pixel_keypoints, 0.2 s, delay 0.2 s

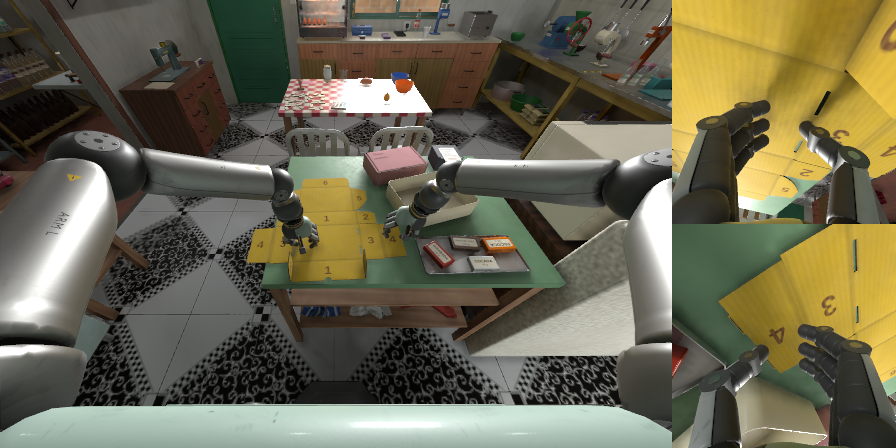R 212 31 792, -21 47 86, -92 -40 -1, 34, tips 0 -27 145, 23 25 146, 0 25 146, -23 25 146. L -116 61 790, 6 47 88, -97 23 -6, 34, tips 0 27 145, 23 -24 146, 0 -24 147, -23 -25 146. Base. Head 0 49. Camera 660, 0 -66 -75

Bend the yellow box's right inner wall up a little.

R579486506569516504556508506t500500500i500500500m500500500r500500500 L460503507459529506474524506t500500500i500500500m500500500r500500500 B500500500 E500500
